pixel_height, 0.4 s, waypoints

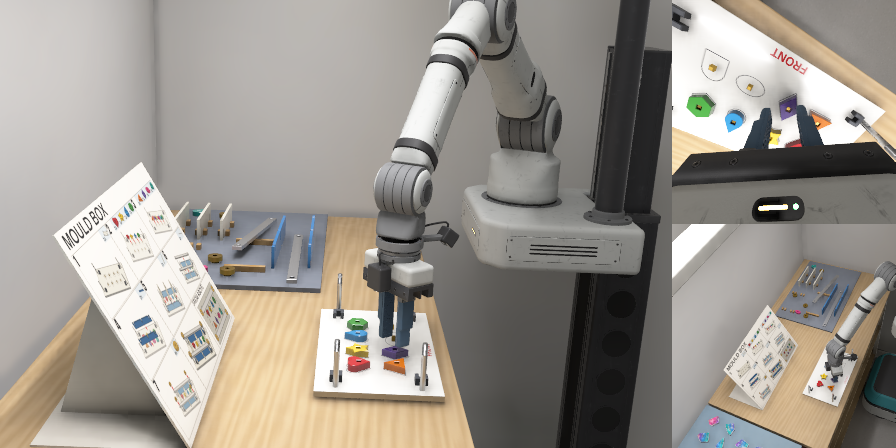R 106 491 1176, 0 100 0, 55 0 -83, 30. Base. Camera 537, 1 27 96, 100 -4 0

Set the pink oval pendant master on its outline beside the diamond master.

R320291065500527500505 B500500500
